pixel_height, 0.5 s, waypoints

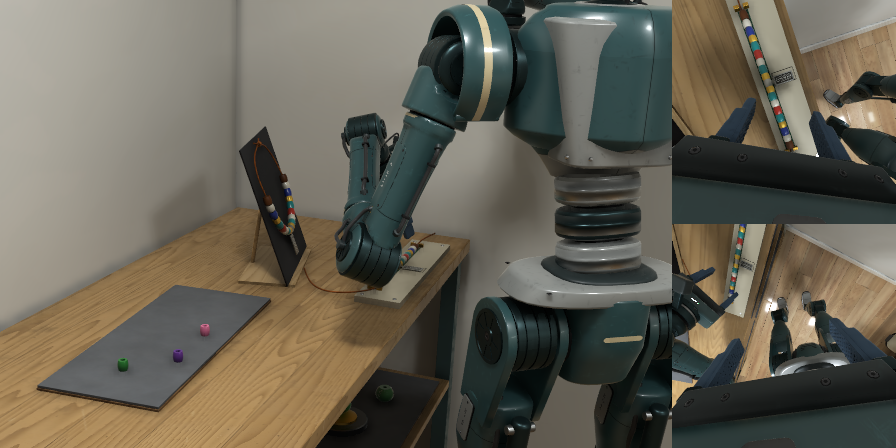R 299 240 1621, 0 100 0, 97 0 24, 110. L 127 484 1651, 31 90 31, 62 5 -78, 69. Base. Camera 601, 1 28 96, 100 -4 0

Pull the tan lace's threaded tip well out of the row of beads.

R497101361500500500500 L339252109491570514500 B500500500
